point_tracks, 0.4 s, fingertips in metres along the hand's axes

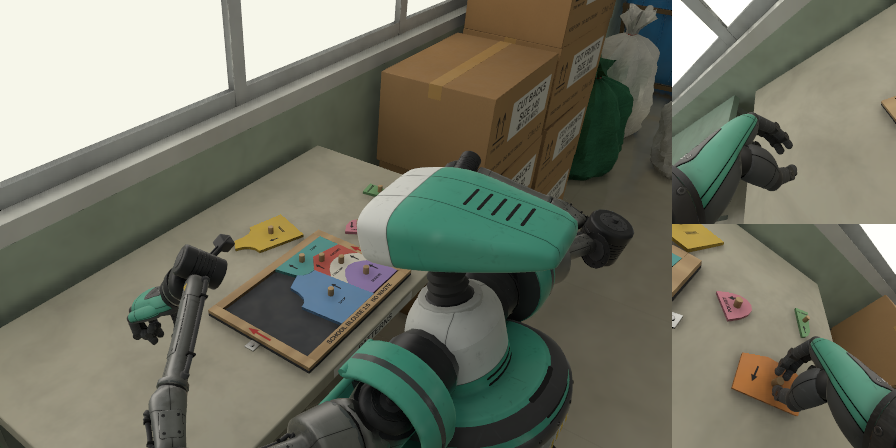R 224 -11 1573, -2 83 55, -55 -47 69, 13, tips 15 33 125, 23 61 125, 6 61 126, -10 40 66, -22 39 59. L -298 198 1069, -1 83 55, 93 21 -29, 23, tips 15 -28 125, 24 -66 126, 6 -66 125, -10 -40 66, -22 -39 60. Base. Camera 891, 1 -83 -55
0: (426.8, 178.0, 1.507)
1: (426.3, 221.8, 1.561)
2: (417.9, 215.8, 1.584)
3 thumb: (0.015, 0.033, 0.125)
4 index: (0.023, 0.061, 0.125)
5 middle: (0.006, 0.061, 0.126)
6 ring: (-0.010, 0.040, 0.066)
7 little: (-0.022, 0.039, 0.059)
10: (154.0, 282.8, 1.003)
11: (175.1, 339.4, 1.063)
12: (154.3, 333.0, 1.075)
13 thumb: (0.015, -0.028, 0.125)
14 index: (0.024, -0.066, 0.126)
15 middle: (0.006, -0.066, 0.125)
16 ring: (-0.010, -0.040, 0.066)
17 little: (-0.022, -0.039, 0.060)
base: (0.000, 0.000, 0.000)

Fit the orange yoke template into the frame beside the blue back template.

0: (426.6, 179.9, 1.510)
1: (424.4, 222.3, 1.569)
2: (419.3, 218.7, 1.583)
3 thumb: (0.015, 0.041, 0.123)
4 index: (0.024, 0.056, 0.125)
5 middle: (0.006, 0.054, 0.124)
6 ring: (-0.010, 0.041, 0.065)
7 little: (-0.021, 0.039, 0.059)
10: (154.0, 282.8, 1.002)
11: (175.2, 339.5, 1.062)
12: (154.2, 333.1, 1.075)
17 little: (-0.021, -0.039, 0.059)
